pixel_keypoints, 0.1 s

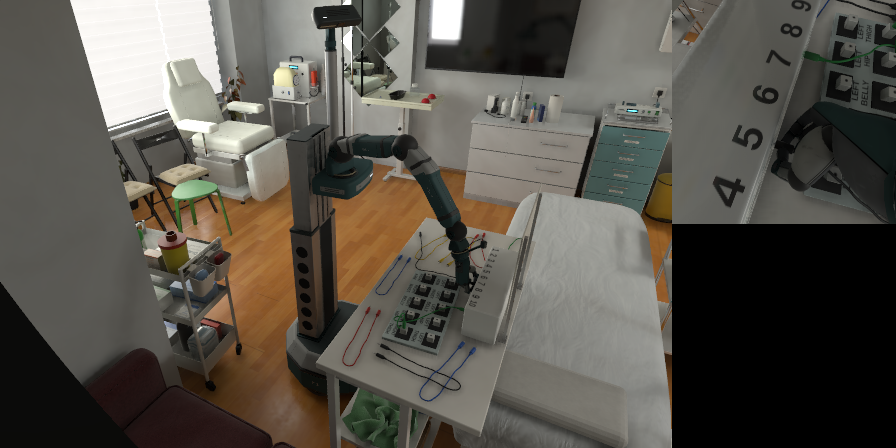R 526 232 1631, 66 53 54, -46 84 -27, 0, tips 17 36 105, 19 56 107, 7 45 63. Base. Camera 1915, -3 -87 -49

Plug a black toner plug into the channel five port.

R624568498640587498638594498t505518490i504481488m500500499 B500500500
